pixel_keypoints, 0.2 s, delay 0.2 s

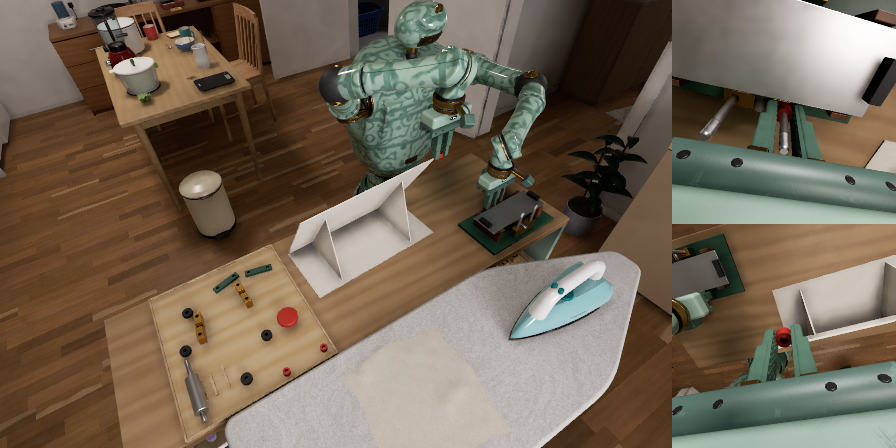R 257 -178 929, 6 69 72, -86 40 -31, 16. L 482 -66 1174, 7 70 71, -85 42 -32, 17. Base. Camera 889, -6 -69 -72

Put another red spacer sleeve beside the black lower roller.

R609326500606390497599393503 L660424503649471505654467500 B500500500
